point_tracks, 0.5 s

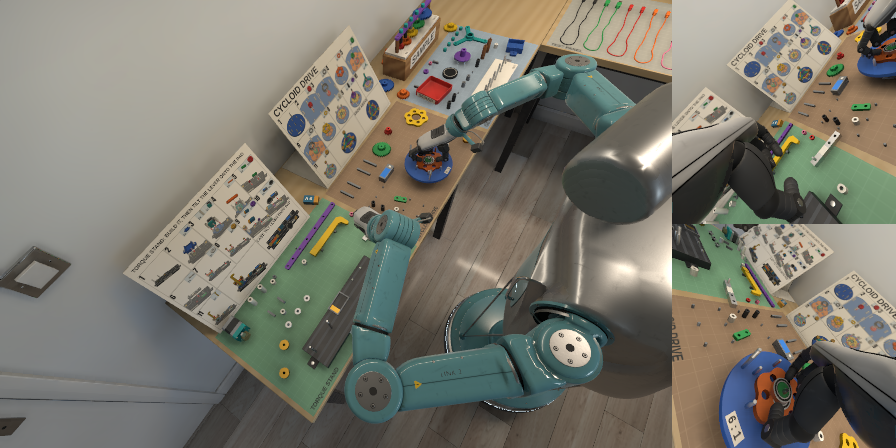R 282 -192 1052, 12 47 88, -99 -5 16, 24, tips 17 19 106, 17 72 108, 6 45 63. L 89 27 878, 13 47 87, 62 65 -44, 22, tips 17 -21 107, 17 -72 108, 6 -43 75. Base. Camera 916, -13 -47 -87
0: (432.0, 133.0, 0.947)
1: (434.3, 160.5, 1.048)
2: (419.5, 160.2, 1.055)
3: (0.017, 0.019, 0.106)
4: (0.017, 0.072, 0.108)
5: (0.006, 0.045, 0.063)
10: (367.6, 210.3, 0.774)
11: (375.3, 239.2, 0.869)
12: (364.4, 228.3, 0.888)
13: (0.017, -0.021, 0.107)
14: (0.017, -0.072, 0.108)
15: (0.006, -0.043, 0.075)
base: (0.000, 0.000, 0.000)

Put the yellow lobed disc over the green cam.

0: (433.9, 122.2, 0.911)
1: (435.7, 151.7, 1.013)
2: (421.0, 151.5, 1.019)
3: (0.016, 0.020, 0.106)
4: (0.016, 0.073, 0.108)
5: (0.006, 0.044, 0.069)
10: (367.5, 210.2, 0.774)
11: (375.2, 239.1, 0.869)
12: (364.3, 228.3, 0.888)
13: (0.016, -0.021, 0.107)
14: (0.016, -0.072, 0.108)
15: (0.006, -0.043, 0.074)
